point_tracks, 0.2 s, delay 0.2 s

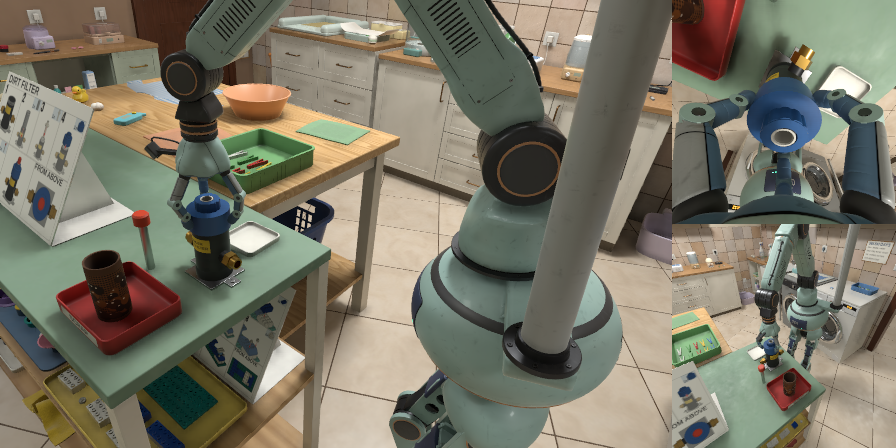R -235 -19 810, -5 85 52, 63 -37 68, 70, tips 0 -43 146, 37 22 146, -38 21 146. Base. Camera 1391, 5 -85 -52
0: (200.9, 151.7, 0.748)
1: (186.7, 221.8, 0.779)
2: (227.2, 204.3, 0.840)
3: (0.000, -0.043, 0.146)
4: (0.037, 0.022, 0.146)
5: (-0.038, 0.021, 0.146)
base: (0.000, 0.000, 0.000)

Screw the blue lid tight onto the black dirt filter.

0: (200.3, 151.1, 0.747)
1: (186.0, 212.3, 0.804)
2: (228.1, 212.0, 0.814)
3: (0.000, -0.020, 0.140)
4: (0.009, 0.004, 0.136)
5: (-0.009, 0.004, 0.136)
